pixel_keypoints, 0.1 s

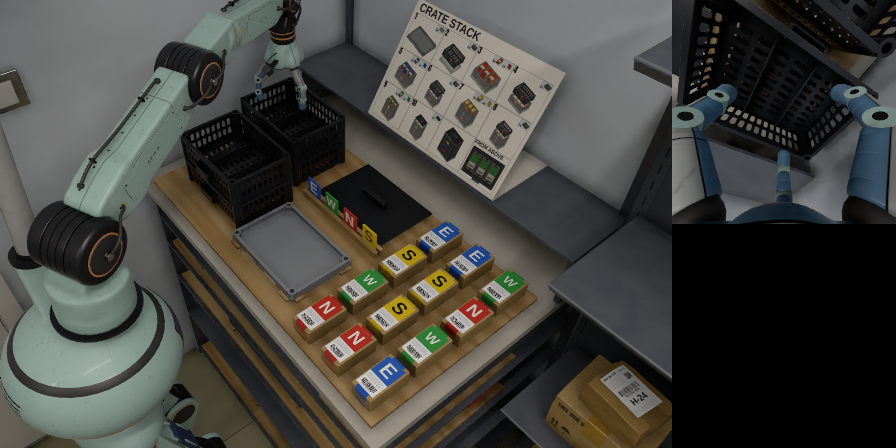R -125 -332 1572, 0 71 71, -62 -55 55, 115, tips 0 -66 147, 57 32 146, -57 32 146. Base. Camera 1091, 0 -70 -71

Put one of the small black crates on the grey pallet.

R447245505467326504434290506t500501499i500500500m500500500 B500500500
